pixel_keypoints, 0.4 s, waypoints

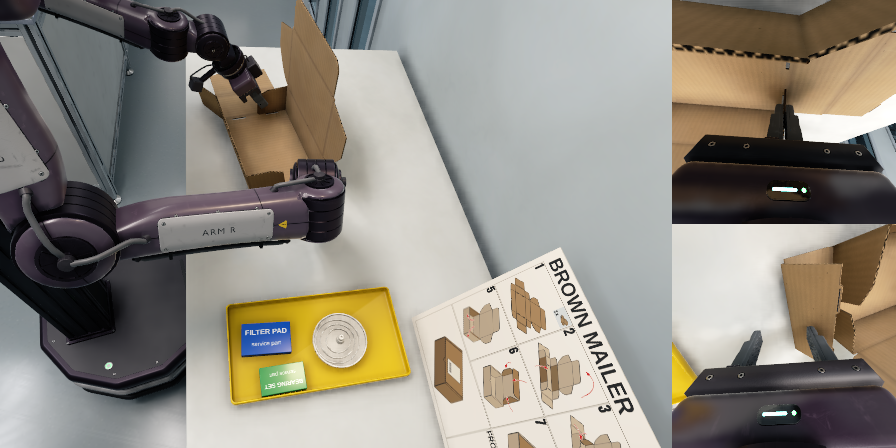R -53 -18 822, -11 22 97, -22 -96 19, 64. L -180 -296 996, 33 33 88, -39 -81 45, 3. Base. Camera 1589, 16 -54 -83

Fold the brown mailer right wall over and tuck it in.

R450462497458506509465439493 L397267500424314498424320501 B500500500
